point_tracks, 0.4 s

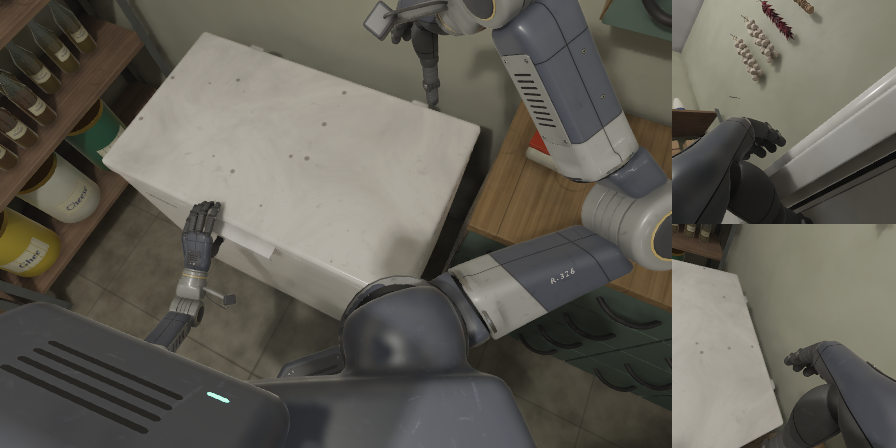R 110 -221 574, 8 39 92, -30 -87 40, 96, tips 15 -12 123, 21 106 124, 4 106 125, -13 107 122, -28 104 102. L -300 -8 1066, 23 -69 68, 0 70 71, 86, tips 15 4 124, 21 -97 125, 4 -98 125, -12 -98 122, -28 -98 106. Camera 1774, -9 -39 -92
0: (424.5, -17.0, 0.464)
1: (431.4, 94.3, 0.551)
2: (399.3, 34.2, 0.597)
3: (0.015, -0.012, 0.123)
4: (0.021, 0.106, 0.124)
5: (0.004, 0.106, 0.125)
6: (-0.013, 0.107, 0.122)
7: (-0.028, 0.104, 0.102)
10: (196.5, 254.8, 0.984)
11: (221.9, 234.0, 1.104)
12: (213.5, 204.6, 1.028)
13: (0.015, 0.004, 0.124)
14: (0.021, -0.097, 0.125)
15: (0.004, -0.098, 0.125)
16: (-0.012, -0.098, 0.122)
17: (-0.028, -0.098, 0.106)

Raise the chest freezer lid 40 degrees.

0: (424.5, -16.9, 0.464)
1: (431.4, 94.3, 0.551)
2: (399.3, 34.1, 0.597)
10: (195.8, 249.0, 0.968)
11: (221.7, 228.5, 1.088)
12: (213.0, 198.2, 1.012)
15: (0.004, -0.097, 0.125)
16: (-0.012, -0.097, 0.122)
